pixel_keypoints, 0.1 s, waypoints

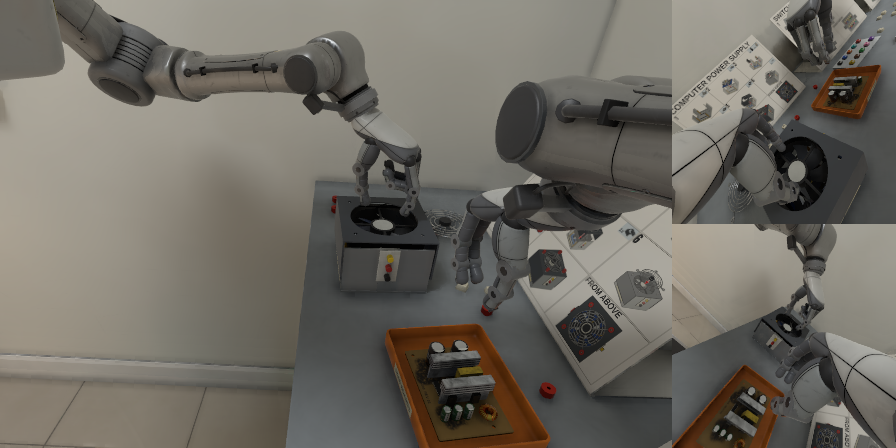R 161 68 471, -7 86 50, -21 -51 84, 28, tips 15 28 134, 26 73 135, 7 73 135, -11 44 71. L 80 -34 688, -6 86 50, -93 -23 29, 33, tips 13 -17 134, 16 -84 136, 7 -47 80, -11 -43 71. Base. Camera 438, 7 -86 -50

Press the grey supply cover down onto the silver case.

R672445500655613496632569504t500500500i500500500m500499500r500500500 L558356496534460494562470496t500500500i500501500m500500500r500500500 B501500500
